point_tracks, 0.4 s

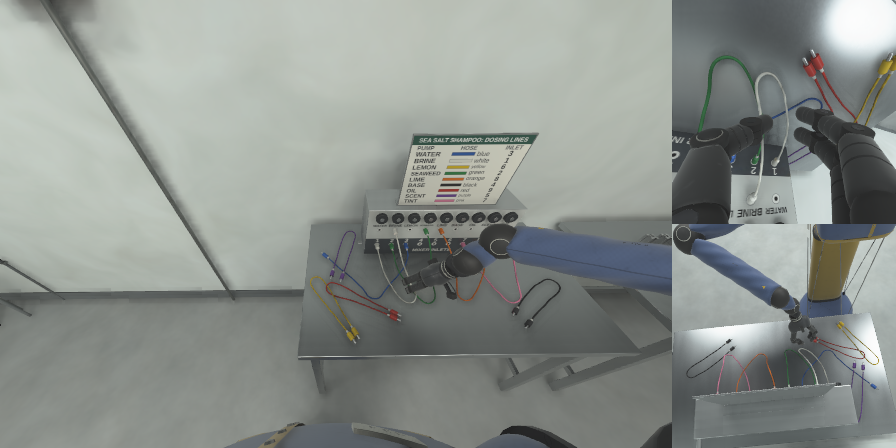R 299 225 844, -25 46 85, -92 15 -36, 28, tips 0 -26 176, 15 25 178, -15 25 178. Base. Camera 1748, 0 -73 -68
0: (434.3, 274.1, 0.742)
1: (419.3, 281.2, 0.853)
2: (409.1, 284.4, 0.835)
3: (0.000, -0.026, 0.176)
4: (0.015, 0.025, 0.178)
5: (-0.015, 0.025, 0.178)
base: (0.000, 0.000, 0.000)

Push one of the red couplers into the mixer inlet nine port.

0: (434.4, 274.2, 0.742)
1: (419.4, 281.2, 0.852)
2: (409.1, 284.4, 0.835)
4: (0.015, 0.024, 0.177)
5: (-0.015, 0.024, 0.178)
base: (-0.018, 0.098, -0.001)
